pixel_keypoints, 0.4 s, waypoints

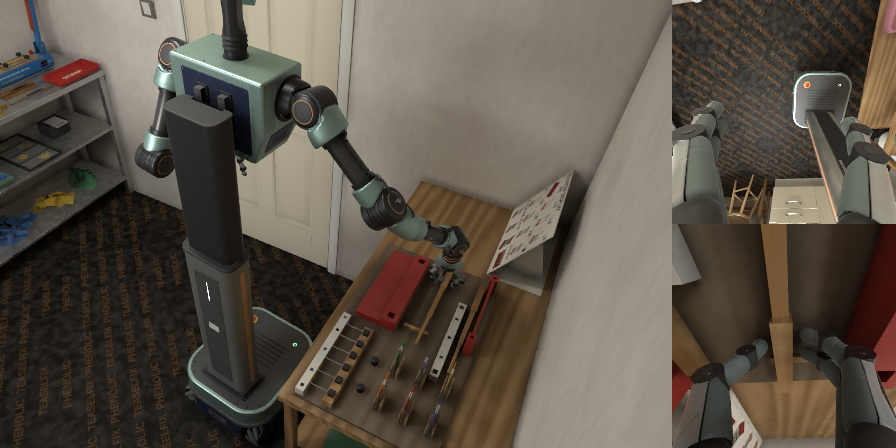R 372 194 1762, 5 61 79, -89 -34 31, 35, tips 0 -27 145, 12 26 147, -12 26 147. L -402 -226 1953, -9 73 68, 81 45 -38, 126, tips 0 75 145, 12 -74 147, -12 -74 147. Base. Camera 1329, 5 -75 -66

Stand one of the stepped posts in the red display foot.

R612554500617589499599578501t500500500i500500500m500500500 L392369500 B500500500
